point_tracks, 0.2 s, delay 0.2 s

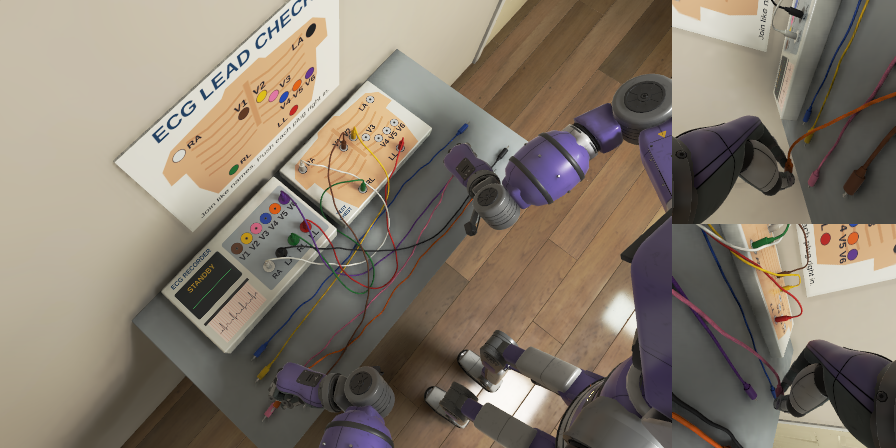R 302 -150 1072, 42 -31 85, -74 -66 13, 1, tips 14 36 125, 16 58 125, 7 45 64, -10 43 57. L -109 348 921, -47 68 56, 77 63 -11, 1, tips 15 -36 124, 16 -58 125, 7 -45 65, -10 -42 58. Base. Camera 1054, -1 -29 -96
0: (455.5, 168.7, 0.970)
1: (469.3, 160.9, 1.071)
2: (462.2, 155.1, 1.074)
3: (0.014, 0.036, 0.125)
4: (0.016, 0.058, 0.125)
5: (0.007, 0.045, 0.064)
6: (-0.010, 0.043, 0.057)
10: (306.6, 368.1, 0.853)
11: (284.0, 401.9, 0.920)
12: (276.1, 394.9, 0.922)
13: (0.015, -0.036, 0.124)
14: (0.016, -0.058, 0.125)
15: (0.007, -0.045, 0.065)
16: (-0.010, -0.042, 0.058)
base: (0.000, 0.000, 0.000)

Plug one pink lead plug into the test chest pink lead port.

0: (449.4, 138.4, 0.918)
1: (454.4, 145.8, 1.032)
2: (447.5, 140.1, 1.034)
3: (0.015, 0.048, 0.121)
4: (0.018, 0.048, 0.122)
5: (0.007, 0.044, 0.063)
6: (-0.010, 0.042, 0.056)
10: (290.7, 333.7, 0.801)
11: (279.1, 360.1, 0.892)
12: (271.0, 353.6, 0.894)
13: (0.016, -0.042, 0.122)
14: (0.017, -0.052, 0.123)
16: (-0.010, -0.042, 0.057)
